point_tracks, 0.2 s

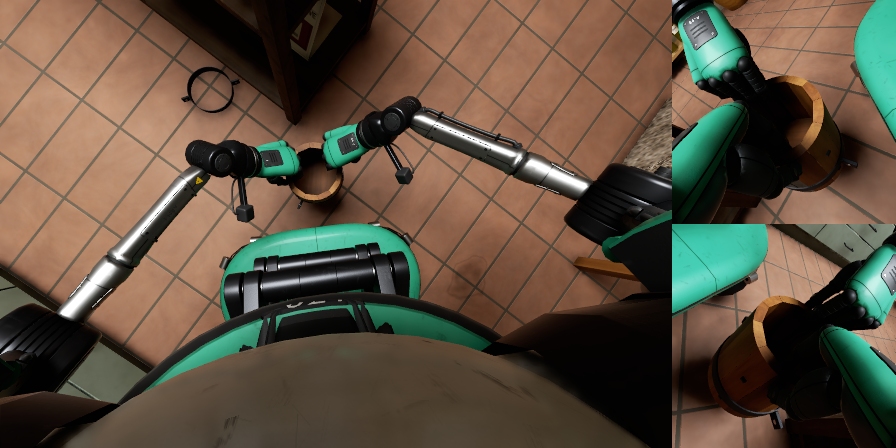R 7 -151 657, -7 -6 100, -94 34 -4, 0, tips 19 38 124, 19 60 126, 7 45 63, -11 43 56, -22 42 51. L -114 -109 644, -5 11 99, -94 34 -8, 0, tips 20 -36 124, 19 -58 126, 7 -45 62, -10 -43 56, -22 -42 51. Base. Head -8 62. Camera 964, 7 1 -100
0: (342.7, 151.2, 0.537)
1: (341.7, 159.8, 0.657)
2: (334.0, 162.5, 0.657)
3: (0.019, 0.038, 0.124)
4: (0.019, 0.060, 0.126)
5: (0.007, 0.045, 0.063)
6: (-0.011, 0.043, 0.056)
7: (-0.022, 0.042, 0.051)
10: (279.8, 160.8, 0.525)
11: (283.6, 179.0, 0.643)
12: (291.6, 176.3, 0.645)
13: (0.020, -0.036, 0.124)
14: (0.019, -0.058, 0.126)
15: (0.007, -0.045, 0.062)
16: (-0.010, -0.043, 0.056)
17: (-0.022, -0.042, 0.051)
base: (0.000, 0.000, 0.000)
head: (-0.141, 1.081)

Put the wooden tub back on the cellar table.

0: (344.1, 147.2, 0.509)
1: (342.7, 157.2, 0.629)
2: (334.7, 160.0, 0.628)
3: (0.020, 0.055, 0.117)
4: (0.020, 0.039, 0.117)
10: (277.7, 157.3, 0.498)
11: (282.0, 177.1, 0.616)
12: (290.4, 174.3, 0.618)
13: (0.021, -0.054, 0.117)
14: (0.020, -0.038, 0.117)
17: (-0.021, -0.041, 0.051)
